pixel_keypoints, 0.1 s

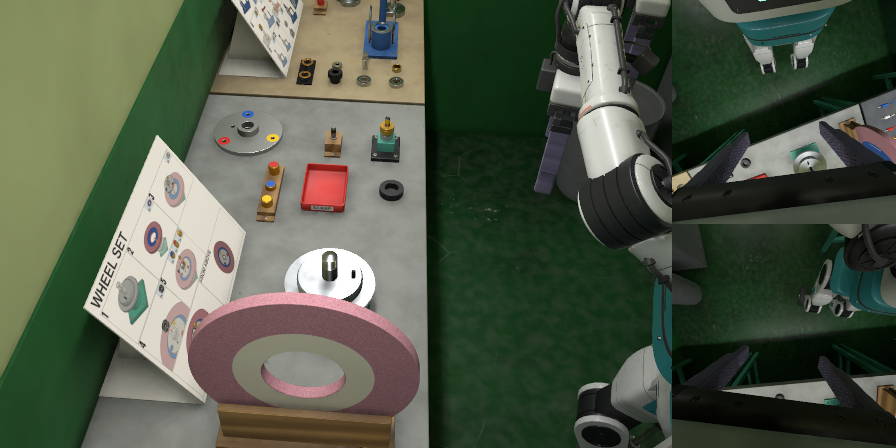R 528 -282 1258, 0 70 71, -32 67 -66, 128. L 331 -105 1072, 0 70 72, -32 68 -66, 128. Base. Camera 1102, 1 -70 -71

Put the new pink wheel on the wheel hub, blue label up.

R808178500789238500785301500 L731302500705444500716357500 B500500565
